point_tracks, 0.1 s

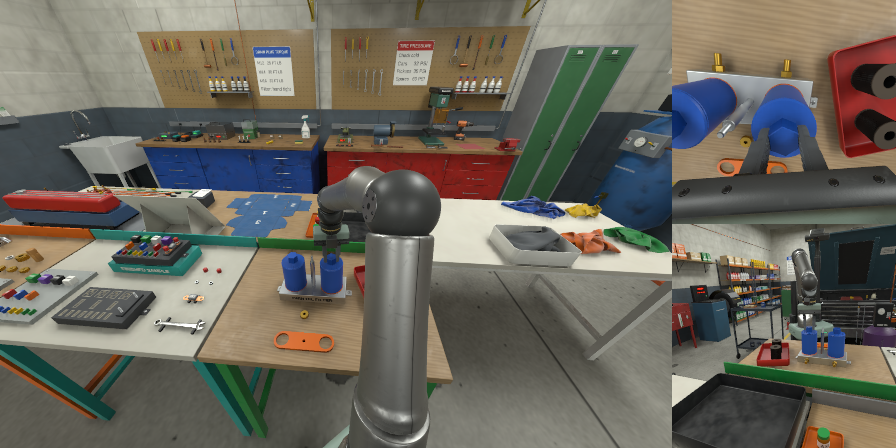R -16 116 768, 0 84 55, 100 -5 8, 31. Base. Camera 694, 0 -84 -55
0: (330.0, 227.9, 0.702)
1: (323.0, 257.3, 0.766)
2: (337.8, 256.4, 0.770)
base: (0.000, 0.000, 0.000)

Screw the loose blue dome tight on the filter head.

0: (330.0, 227.9, 0.702)
1: (327.5, 256.6, 0.768)
2: (333.3, 257.0, 0.767)
